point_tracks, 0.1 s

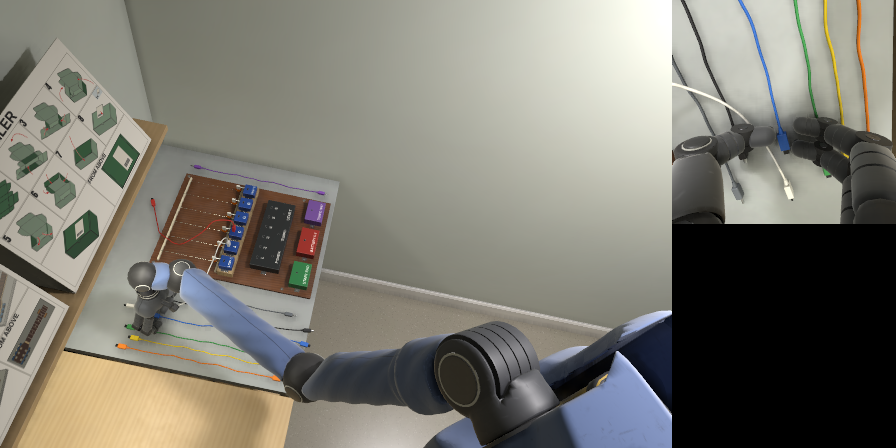R -529 279 1602, -12 54 83, -46 71 -53, 19, tips 0 -21 158, 15 20 161, -15 20 160. Base. Camera 1557, 12 -54 -83
0: (151.7, 298.9, 1.502)
1: (162.6, 310.8, 1.612)
2: (154.3, 321.2, 1.592)
3: (0.000, -0.021, 0.158)
4: (0.015, 0.020, 0.161)
5: (-0.015, 0.020, 0.160)
base: (0.000, 0.000, 0.000)

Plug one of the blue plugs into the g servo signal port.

0: (151.2, 299.1, 1.506)
1: (162.1, 311.0, 1.616)
2: (154.0, 321.3, 1.596)
4: (0.015, 0.019, 0.160)
